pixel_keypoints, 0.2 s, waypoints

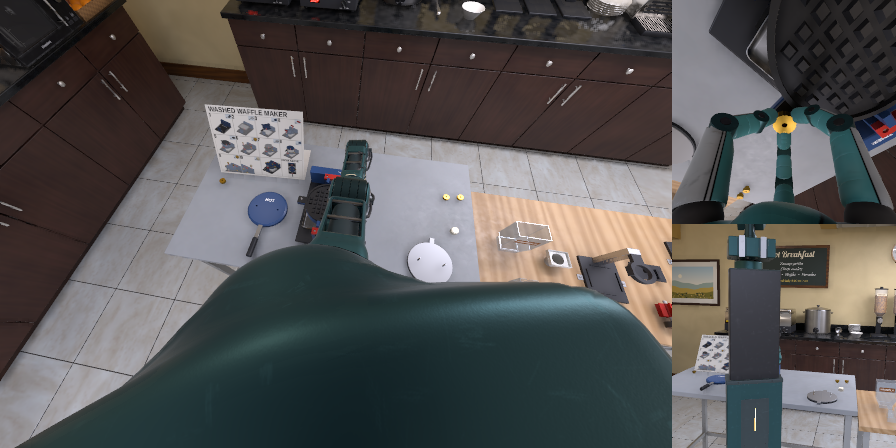R 72 -76 887, 1 38 93, -5 -92 38, 20, tips 0 -17 151, 16 9 151, -16 9 151. Base. Camera 902, 0 -43 -90

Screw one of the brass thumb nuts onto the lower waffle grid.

R518447501514478499520463501t500529481i463480468m537478469 B500500500
